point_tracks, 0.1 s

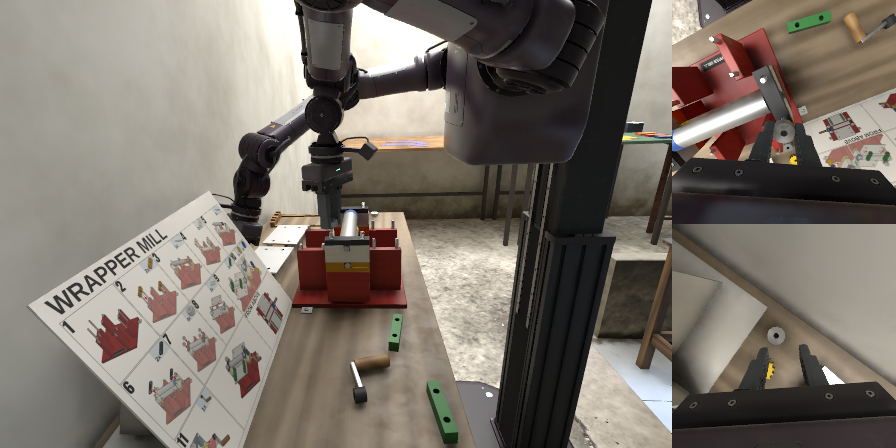R -243 104 865, -24 96 14, -59 -26 77, 38. L -11 -7 740, 4 94 34, -54 31 -78, 25. Base. Camera 440, -4 -94 -34
0: (243.0, 218.2, 0.848)
1: (237.3, 271.1, 0.842)
2: (228.4, 262.6, 0.887)
10: (326.6, 160.6, 0.699)
11: (323.4, 222.8, 0.722)
12: (335.6, 216.2, 0.757)
base: (0.000, 0.000, 0.000)

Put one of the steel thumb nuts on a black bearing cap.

0: (242.9, 218.2, 0.848)
1: (237.2, 271.1, 0.842)
2: (228.3, 262.6, 0.887)
10: (326.5, 162.5, 0.700)
11: (325.1, 223.6, 0.728)
12: (334.0, 218.7, 0.754)
